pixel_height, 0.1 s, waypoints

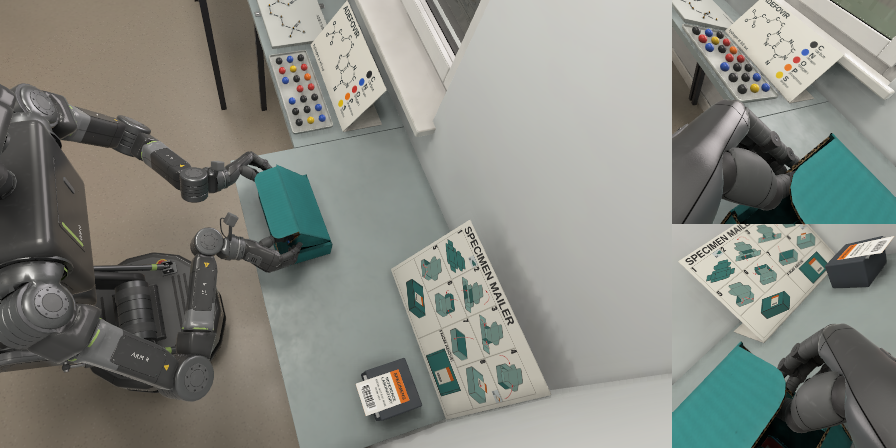R -7 1076 442, 67 44 59, 66 0 -75, 11, tips 18 35 125, 21 64 127, 4 58 123, -12 53 120, -27 55 109. L -70 1072 645, 90 43 -10, -11 0 -99, 0, tips 18 -35 125, 22 -50 126, 4 -49 124, -13 -55 121, -27 -49 109. Base. Camera 1200, 9 90 42, 99 -10 0

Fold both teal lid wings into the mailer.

R292241125499499501501t500500500i500501500m500502500r500500500l500499500 L272174125500501501500t499488496i498507497m500501499r500500500l500500500 B500500500
